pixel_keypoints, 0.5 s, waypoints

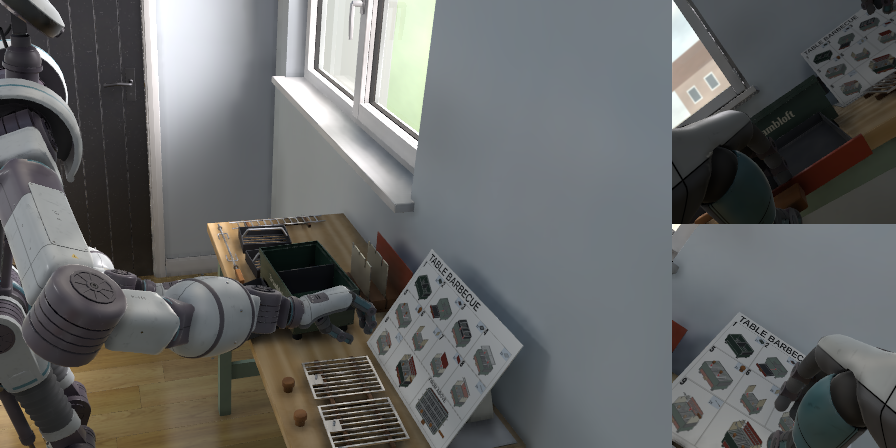R 42 234 1537, 51 66 55, 78 -63 2, 24, tips 22 36 153, 30 80 155, 6 81 155. L -333 248 1829, 47 67 57, -80 60 -6, 27, tips 22 -34 153, 30 -81 154, 6 -82 154. Base. Camera 1053, 7 -90 -43

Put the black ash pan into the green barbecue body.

R490608500t500500500i500500500m500500500 L350598503372645503381634502t502469490i499521493m500511496 B500500500
